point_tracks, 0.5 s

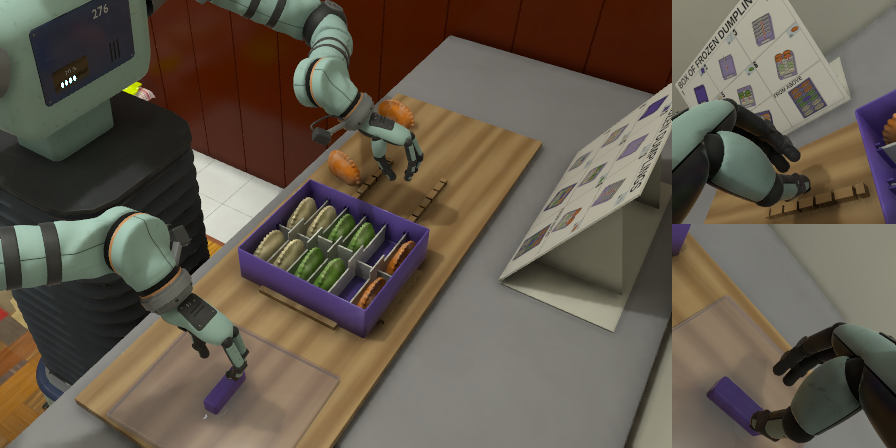R -153 177 890, -1 73 68, 86 35 -37, 36, tips 13 15 104, 18 64 105, 4 63 105. L 107 -84 1135, 22 77 60, -96 7 26, 13, tips 13 -26 105, 18 -52 106, 4 -52 105. Base. Camera 842, 1 -73 -68
0: (207.1, 298.5, 0.808)
1: (201.3, 349.5, 0.900)
2: (235.4, 367.6, 0.880)
3: (0.013, 0.015, 0.104)
4: (0.018, 0.064, 0.105)
5: (0.004, 0.063, 0.105)
10: (386.8, 110.1, 1.064)
11: (389.3, 173.5, 1.139)
12: (408.7, 171.8, 1.131)
13: (0.013, -0.026, 0.105)
14: (0.018, -0.052, 0.106)
15: (0.004, -0.052, 0.105)
base: (0.000, 0.000, 0.000)

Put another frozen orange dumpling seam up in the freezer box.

0: (207.2, 298.7, 0.808)
1: (201.3, 349.7, 0.900)
2: (235.5, 367.9, 0.880)
10: (391.6, 76.5, 1.135)
11: (389.6, 138.1, 1.212)
12: (407.3, 133.6, 1.214)
15: (0.004, -0.052, 0.106)
